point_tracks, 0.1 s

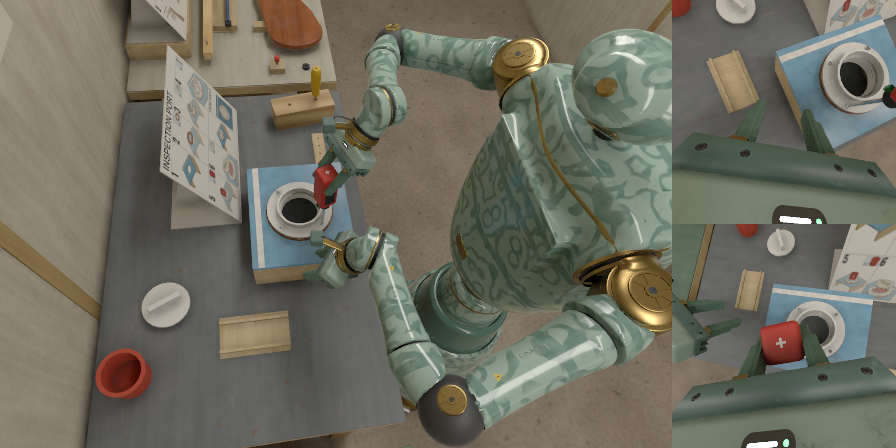R -25 -92 956, -56 63 53, -50 -77 40, 42. L -45 88 958, -57 19 80, 44 -75 49, 50. Base. Camera 1091, 7 -49 -87
0: (355.9, 139.9, 0.892)
1: (330.6, 191.2, 0.944)
2: (316.7, 170.3, 0.968)
10: (346.7, 256.5, 0.862)
11: (321.5, 250.9, 0.975)
12: (306.7, 276.5, 0.941)
base: (0.000, 0.000, 0.000)

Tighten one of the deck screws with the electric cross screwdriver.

0: (355.2, 139.4, 0.892)
1: (329.1, 188.8, 0.947)
2: (317.6, 172.0, 0.967)
10: (346.4, 256.3, 0.862)
11: (321.3, 250.8, 0.975)
12: (306.4, 276.4, 0.942)
